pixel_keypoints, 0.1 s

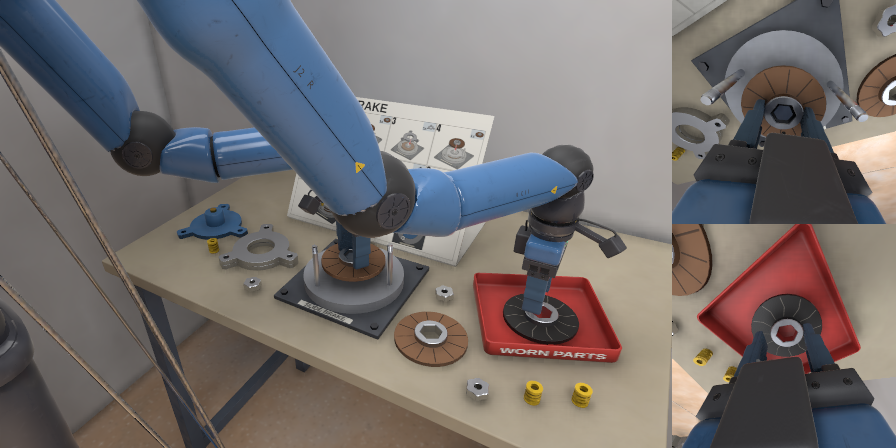R 333 116 803, 5 85 52, 53 -46 71, 54. L 32 52 896, 4 85 52, 42 46 -79, 53. Base. Camera 586, -4 -85 -52

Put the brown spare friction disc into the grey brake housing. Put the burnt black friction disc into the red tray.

R686500514670606519679576507 L515464507524561511509535502 B500500500
